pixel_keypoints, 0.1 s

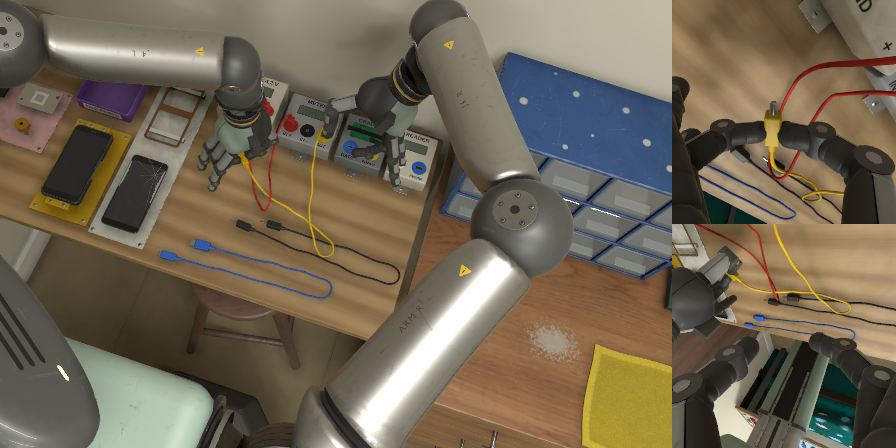R 15 -131 1040, -55 41 73, 80 49 34, 40, tips 0 -30 145, 23 103 129, 0 28 147, -23 102 130. L -158 -117 1182, -6 39 92, 89 -39 23, 7, tips 0 5 128, 23 -79 145, 0 -20 129, -23 -78 145. Base. Camera 1126, 9 -37 -92

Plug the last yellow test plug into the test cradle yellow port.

R555313500494361501522389499t500500500i500500500m500501500r500501499 L397330483415391478406399480t500490493i500500500m500516492r500500500 B500500500
